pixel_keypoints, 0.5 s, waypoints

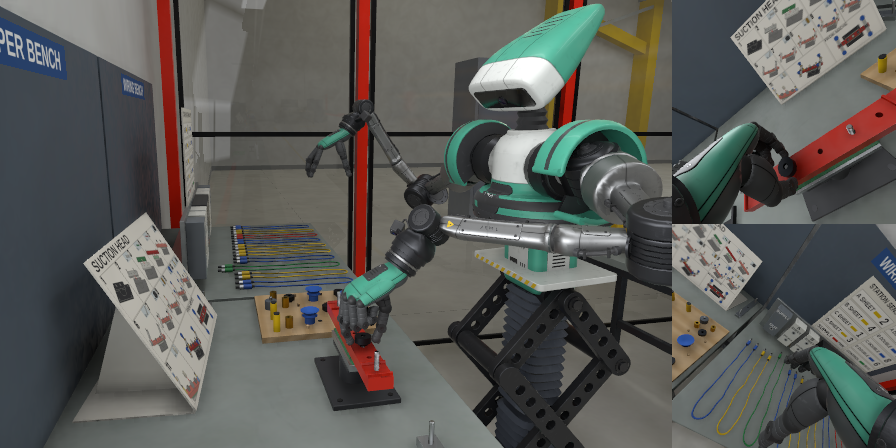R -19 -154 1519, -1 98 21, -98 3 -22, 96, tips 15 -12 123, 21 106 124, 4 106 125, -13 107 122, -28 104 102. L 46 193 860, -2 98 20, 97 -3 22, 18, tips 14 -24 124, 17 -69 126, 6 -45 69, -10 -41 62, -22 -40 56. Base. Camera 463, 1 -98 -20

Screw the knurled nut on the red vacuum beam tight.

R493363500t500500500 L528566500531665498520666502t500485498i501516497m500500500r500500500l500500500 B500500500
